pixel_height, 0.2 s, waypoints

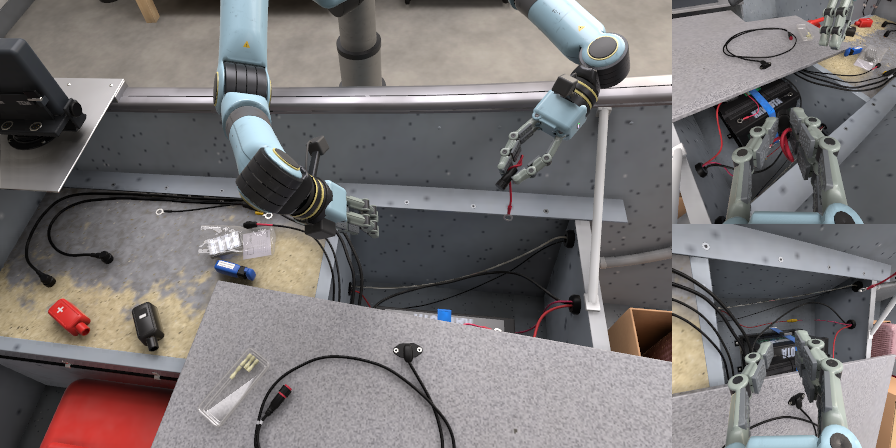R -25 662 438, 48 85 22, 87 -47 -13, 26. L 224 641 511, -67 46 -59, -66 0 75, 14. Camera 792, -9 83 56, 99 11 0

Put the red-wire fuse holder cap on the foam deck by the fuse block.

R400224129517527506500 L510172152501500500486
